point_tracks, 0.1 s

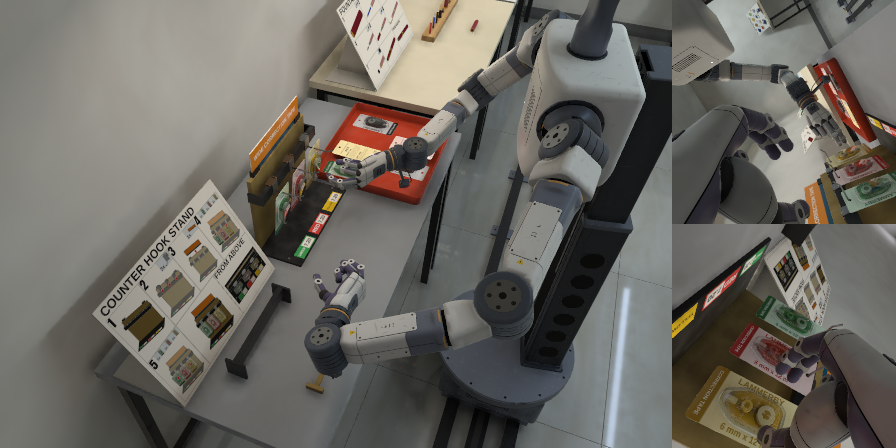R 0 -147 1601, -93 -19 31, -35 70 -63, 52, tips 15 13 124, 23 81 125, 6 80 125, -10 40 66, -22 39 60. L -9 105 1239, -45 -51 73, -89 33 -31, 49, tips 15 -15 124, 24 -79 125, 6 -80 125, -10 -40 66, -22 -39 60. Base. Camera 1182, 0 -69 -72
0: (376.7, 176.8, 1.564)
1: (339.6, 161.1, 1.624)
2: (330.4, 177.9, 1.578)
3: (0.015, 0.013, 0.124)
4: (0.023, 0.081, 0.125)
5: (0.006, 0.080, 0.125)
6: (-0.010, 0.040, 0.066)
7: (-0.022, 0.039, 0.060)
10: (357.7, 306.8, 1.151)
11: (316.1, 278.2, 1.228)
12: (345.1, 266.5, 1.250)
13: (0.015, -0.015, 0.124)
14: (0.024, -0.079, 0.125)
15: (0.006, -0.080, 0.125)
16: (-0.010, -0.040, 0.066)
17: (-0.022, -0.039, 0.060)
base: (0.000, 0.000, 0.000)

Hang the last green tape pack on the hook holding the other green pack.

0: (386.0, 171.9, 1.578)
1: (343.9, 162.2, 1.617)
2: (340.8, 178.2, 1.580)
3: (0.016, 0.025, 0.123)
4: (0.023, 0.075, 0.125)
5: (0.006, 0.075, 0.124)
6: (-0.010, 0.040, 0.064)
7: (-0.021, 0.039, 0.058)
10: (357.6, 306.6, 1.151)
11: (315.9, 278.0, 1.228)
12: (345.0, 266.2, 1.250)
17: (-0.021, -0.039, 0.060)
